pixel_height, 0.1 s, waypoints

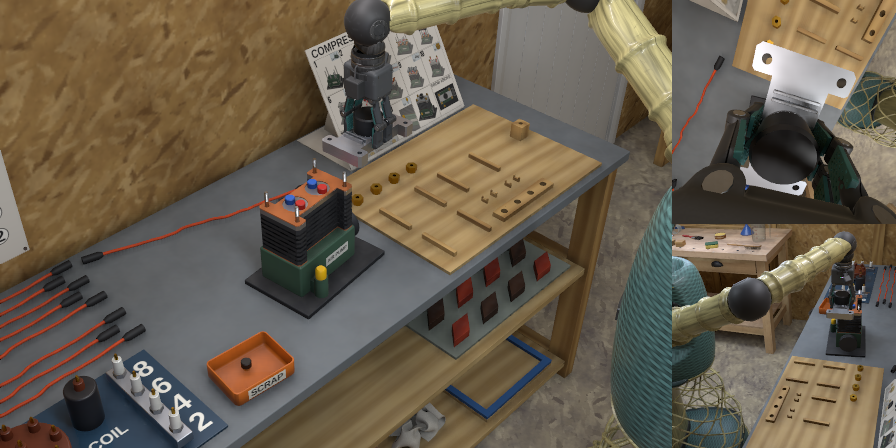R 52 925 1478, 1 100 0, 75 -1 -66, 59. Camera 1197, -1 62 79, 100 1 0

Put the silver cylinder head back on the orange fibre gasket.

R345132289500498501490
